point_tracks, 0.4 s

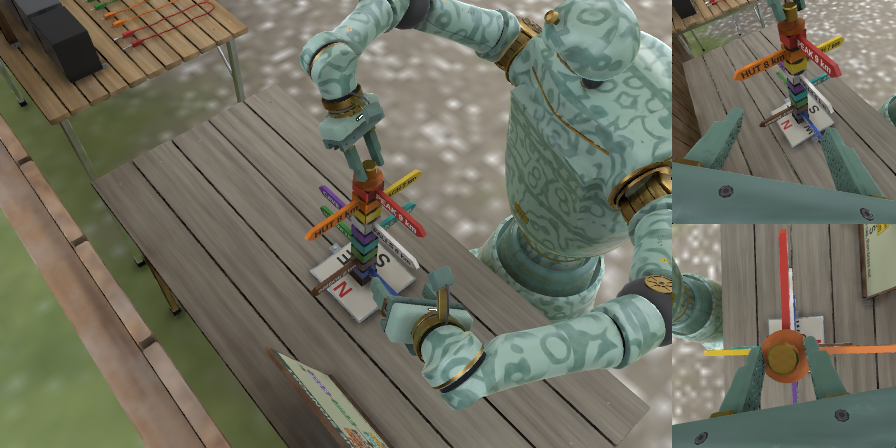R 60 -103 1023, 34 75 56, -65 62 -44, 38. L 101 99 856, -23 -35 91, 95 14 29, 76. Base. Camera 1871, -1 -58 -81
0: (346.1, 108.3, 0.956)
1: (377.9, 156.7, 1.036)
2: (357.9, 175.2, 1.010)
10: (432.0, 330.1, 0.747)
11: (430.3, 291.7, 0.870)
12: (372.5, 285.1, 0.842)
base: (0.000, 0.000, 0.000)

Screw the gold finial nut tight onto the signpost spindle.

0: (370.0, 117.3, 0.929)
1: (371.0, 163.1, 1.030)
2: (364.1, 169.5, 1.021)
10: (432.5, 330.1, 0.747)
11: (430.6, 291.7, 0.870)
12: (372.8, 285.0, 0.842)
